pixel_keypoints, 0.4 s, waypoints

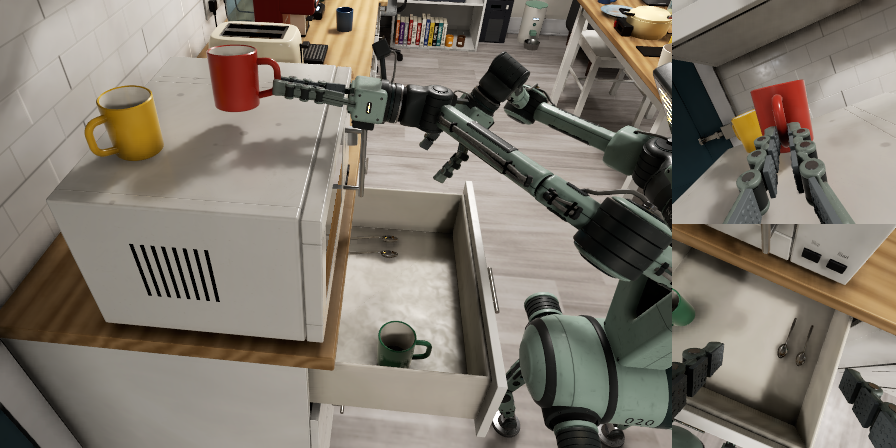R 208 -134 1079, -53 67 52, -10 -66 74, 116. L -82 -222 787, -99 -14 -3, 5 -53 84, 10. Camera 1631, 1 -75 -67

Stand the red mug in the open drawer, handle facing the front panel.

R628345500 L519310470444294469443294475
